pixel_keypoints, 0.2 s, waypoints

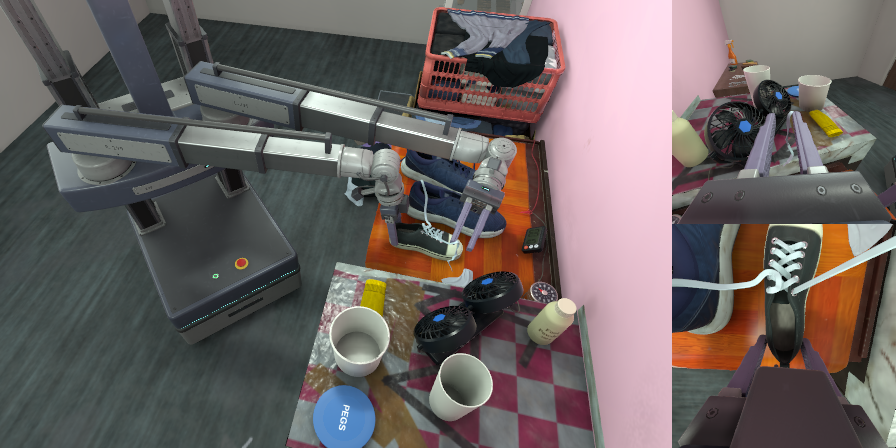R 162 23 1087, 21 64 74, -26 77 -59, 50. L 266 37 850, -46 82 -34, -89 -40 23, 24. Camera 912, -1 -61 -80

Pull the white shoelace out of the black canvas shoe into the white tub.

R554465501561497499557523504 L645460500612521513642536491
